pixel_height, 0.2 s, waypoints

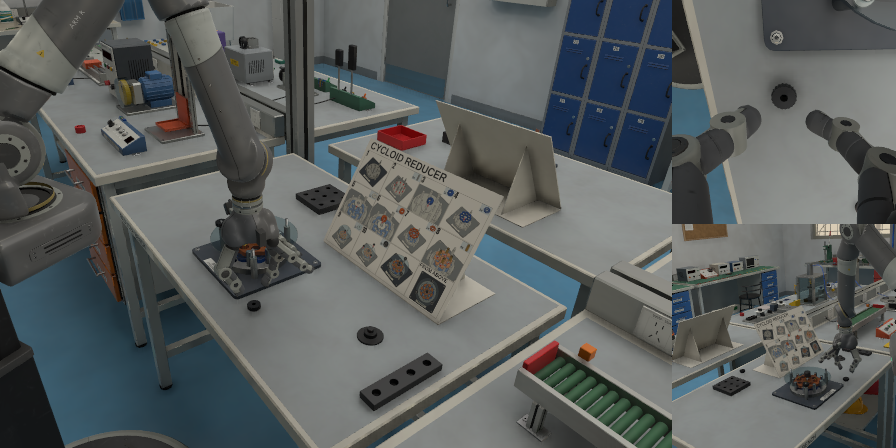R -166 647 910, -1 100 -1, 84 1 54, 39, tips 0 -33 176, 30 124 157, 0 30 178, -30 122 160. Base. Camera 722, 1 48 87, 100 -2 0

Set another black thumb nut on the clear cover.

R251282069500500499501t500500500i500500500m500500500r500504496 B500500500
